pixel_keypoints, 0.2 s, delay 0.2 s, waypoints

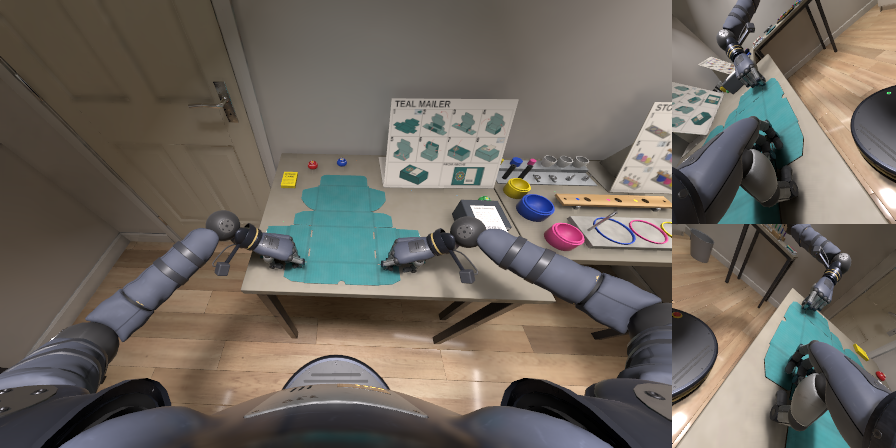R 178 136 657, -12 60 79, -99 -10 -8, 15, tips 17 26 106, 18 69 107, 6 43 74, -10 40 66, -22 39 60. L -140 129 663, 12 61 79, -99 5 12, 15, tips 17 -26 106, 18 -69 107, 6 -43 74, -10 -40 66, -22 -39 60. Base. Head 0 53. Camera 606, 0 -60 -80

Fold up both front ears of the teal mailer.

R574540506563569506554569508t500501499i500500500m500501500r500500499l500500500 L439533506448564505457565507t500499499i500500500m500500500l500500500 B500500500 E501500
